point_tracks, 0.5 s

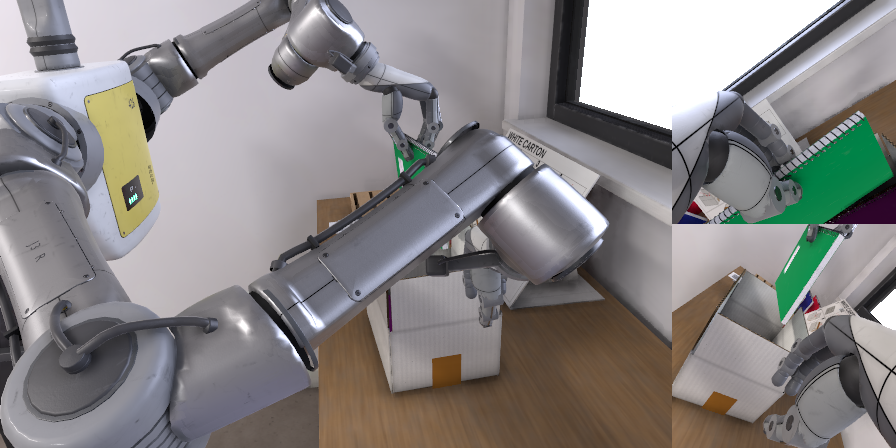R 182 98 619, 10 79 61, 6 -61 79, 29, tips 15 28 134, 25 74 135, 7 74 136, -11 74 131. L 129 -117 784, 20 90 39, -97 23 -4, 4, tips 16 -37 134, 25 -57 135, 6 -57 136, -12 -56 131. Base. Camera 1365, -9 -92 -38
0: (489.0, 226.1, 0.546)
1: (484.5, 316.5, 0.599)
2: (477.5, 287.2, 0.638)
3: (0.015, 0.028, 0.134)
4: (0.025, 0.074, 0.135)
5: (0.007, 0.074, 0.136)
6: (-0.011, 0.074, 0.131)
10: (405.7, 71.8, 0.737)
11: (409.3, 150.8, 0.783)
12: (423.9, 147.3, 0.784)
13: (0.016, -0.037, 0.134)
14: (0.025, -0.057, 0.135)
15: (0.006, -0.057, 0.136)
16: (-0.012, -0.056, 0.131)
base: (0.000, 0.000, 0.000)

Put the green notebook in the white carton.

0: (488.5, 225.5, 0.547)
1: (484.1, 315.8, 0.600)
2: (477.2, 286.5, 0.639)
5: (0.006, 0.074, 0.136)
10: (403.9, 72.8, 0.726)
11: (409.1, 152.5, 0.772)
12: (421.5, 149.6, 0.773)
13: (0.015, -0.060, 0.125)
14: (0.023, -0.045, 0.129)
15: (0.006, -0.049, 0.132)
16: (-0.011, -0.053, 0.130)
